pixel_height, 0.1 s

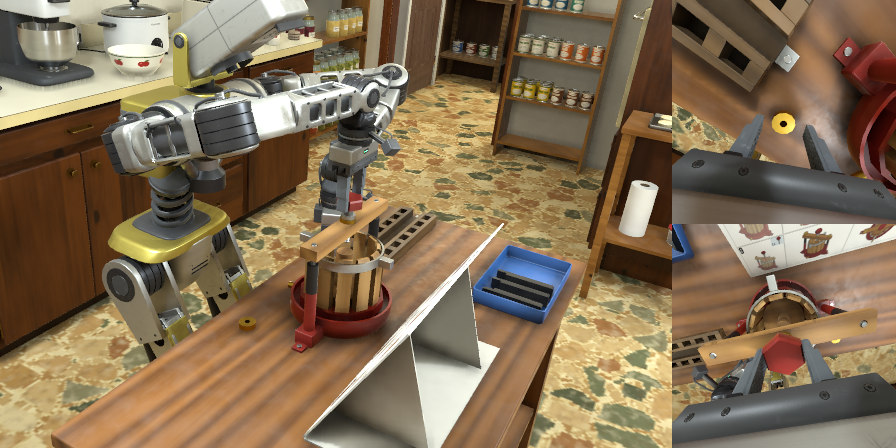R 62 508 1156, 0 100 0, -50 0 -87, 48. L 39 728 1354, 0 100 0, -9 0 -100, 56. Base. Camera 764, 3 44 90, 100 -7 0

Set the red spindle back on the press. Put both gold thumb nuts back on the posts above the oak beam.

R348201252500500500490 L330250036 B500500500
